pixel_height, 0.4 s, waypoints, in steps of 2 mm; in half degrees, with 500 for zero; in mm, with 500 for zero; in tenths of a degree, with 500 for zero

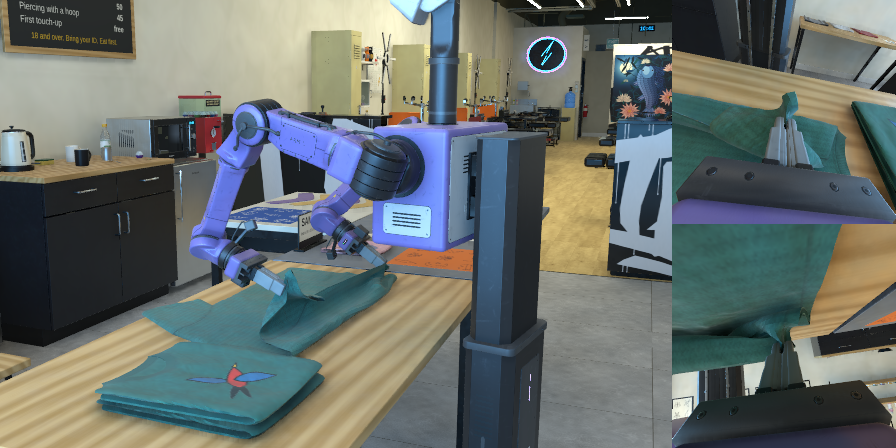R 126 483 2020, 75 58 -32, 39 0 92, 4. L -124 442 1607, 83 42 -36, -39 -1 -92, 4. Base. Camera 1346, 0 18 98, 100 0 0

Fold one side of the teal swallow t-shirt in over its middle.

R385258438500500500501 L297273470500500500500 B500500500
